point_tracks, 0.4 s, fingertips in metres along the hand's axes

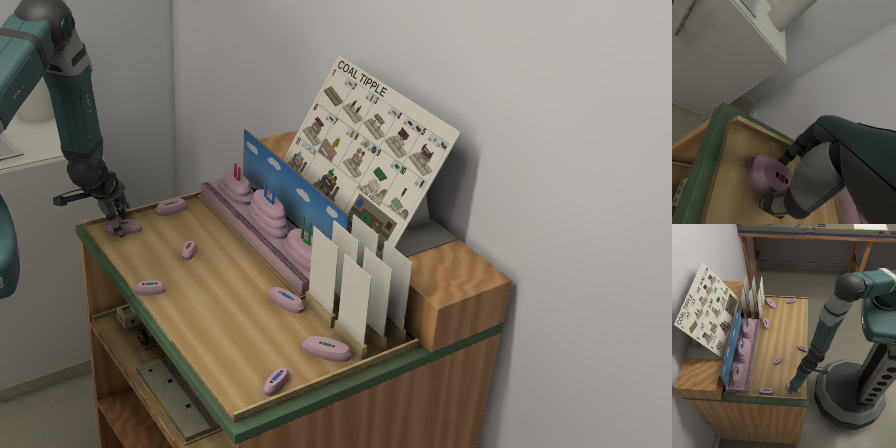R -480 -2 2053, 19 81 55, -3 -56 83, 25, tips 14 16 124, 15 67 125, 6 43 68. Camera 1161, 7 -84 -54
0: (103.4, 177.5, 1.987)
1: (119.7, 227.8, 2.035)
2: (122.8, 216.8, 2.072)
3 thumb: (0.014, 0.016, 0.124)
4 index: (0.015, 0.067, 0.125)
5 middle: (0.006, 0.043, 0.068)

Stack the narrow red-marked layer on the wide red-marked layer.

0: (118.6, 176.9, 1.988)
1: (118.7, 225.9, 2.044)
2: (125.3, 219.4, 2.067)
3 thumb: (0.018, 0.029, 0.123)
4 index: (0.016, 0.059, 0.123)
5 middle: (0.006, 0.043, 0.064)
